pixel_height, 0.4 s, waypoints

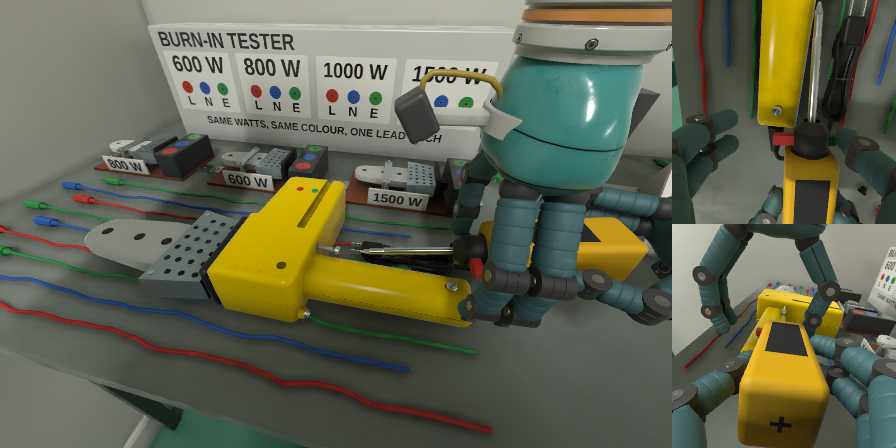R 190 162 162, -98 16 13, 10 -19 98, 36, tips 0 -28 145, 12 27 145, -12 23 146. L 117 164 149, 0 100 0, 16 0 99, 78, tips 0 50 145, 12 -44 147, -12 -45 147. Base. Head 14 40. Camera 247, 0 64 77, 100 0 0

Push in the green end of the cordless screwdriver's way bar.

R551244086500501500485t500540480i500465484m500467484 L471249083500500500491t500490501i500501500m500500500 B500500500
